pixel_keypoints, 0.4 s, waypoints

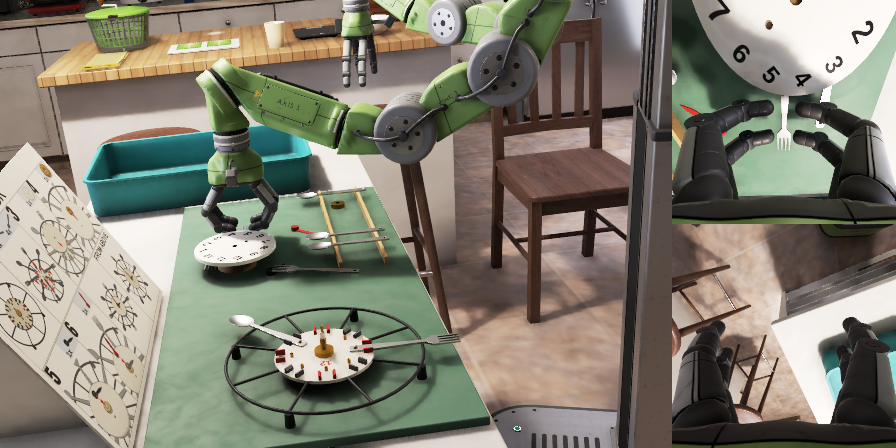R 59 -355 1901, 8 93 37, -23 38 -90, 126, tips 18 -74 147, 18 74 147, -18 74 147, -18 -74 147. L -160 11 1388, 8 93 37, -100 9 1, 20, tips 18 18 130, 18 -18 131, -18 -18 130, -18 18 130. Base. Camera 1362, -8 -93 -37

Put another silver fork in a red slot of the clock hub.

Ri500500500m500500500r500500500 L401430507399528507419526507t500500500i500500500m500500500r500500500 B500500500
